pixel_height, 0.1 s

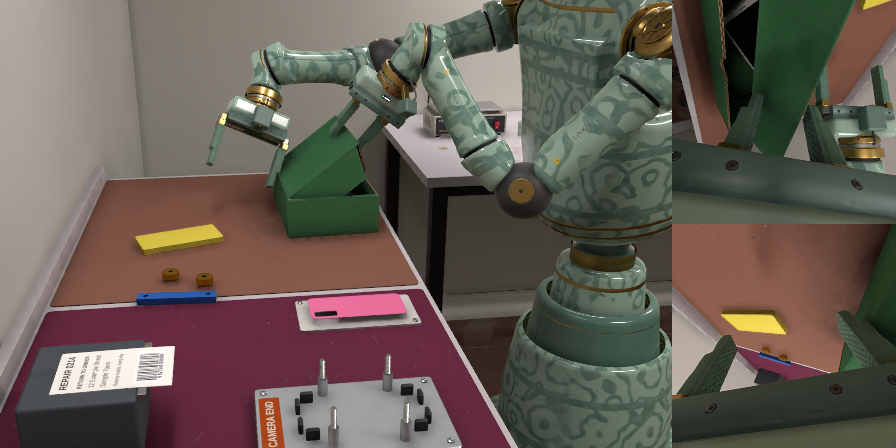R -170 405 1335, -26 79 -56, 88 43 20, 104. L 20 347 1349, -61 78 17, -79 -59 -14, 42. Base. Camera 487, 0 36 93, 100 0 0

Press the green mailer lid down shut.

R241171080500500500502 L348145123499499499499 B500500500
